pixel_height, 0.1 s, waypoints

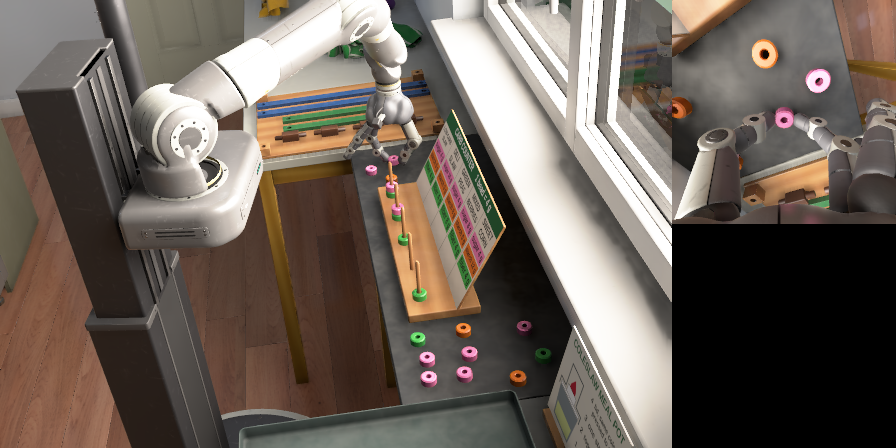R 28 1056 1818, 0 100 0, -91 0 42, 23, tips 0 -24 175, 30 111 168, 0 22 178, -30 113 167. Camera 1083, -6 56 82, 99 11 0

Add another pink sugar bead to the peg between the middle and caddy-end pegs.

R393145066500500500486t500505498i500489507m500492498r500495504
